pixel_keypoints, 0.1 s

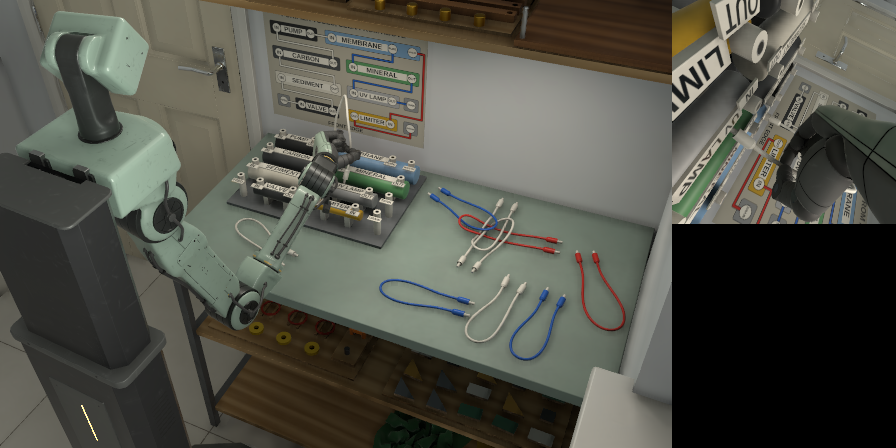R 46 -200 1934, 76 -25 61, -64 -47 61, 0, tips 23 47 128, 25 63 130, 8 54 76, -13 51 67. Base. Camera 1249, -4 -76 -65

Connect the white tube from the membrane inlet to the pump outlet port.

R481389492519379491512373494t504524484i505478484m500500500r500500500 B500500500
